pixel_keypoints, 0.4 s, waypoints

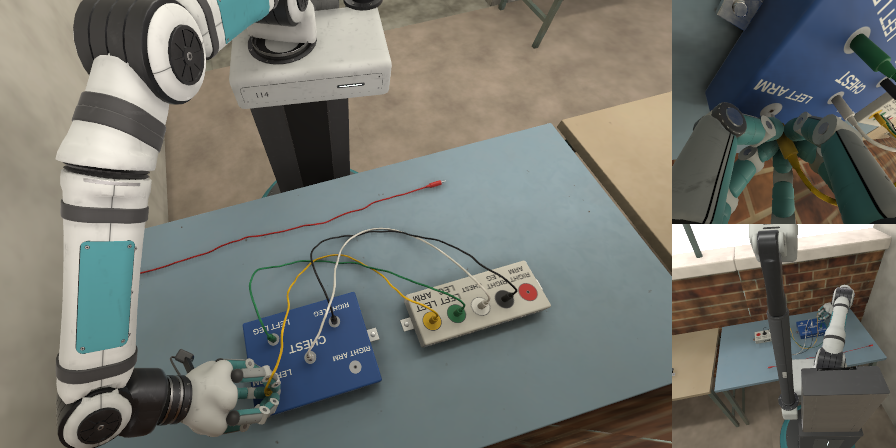R -113 284 563, 67 29 68, 74 -29 -60, 10, tips 0 -15 143, 11 -2 146, 9 10 143, -7 8 144, -10 -3 146. Base. Camera 1522, -5 -46 -89

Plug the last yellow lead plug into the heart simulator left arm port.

R370756525430750519439750525t500517489i467509473m484479480r519477477l532510473 B500500500
